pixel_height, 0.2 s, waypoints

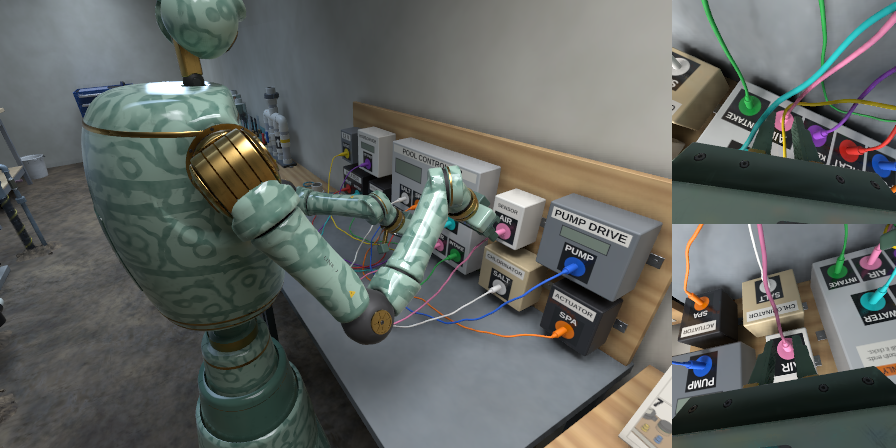R 324 425 699, 62 72 33, -47 0 89, 24. L 225 560 876, 69 70 19, -46 23 86, 24. Base. Camera 655, -3 48 88, 100 6 0

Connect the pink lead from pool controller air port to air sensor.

R480228246500500500500 L413234121500499500516 B500500500
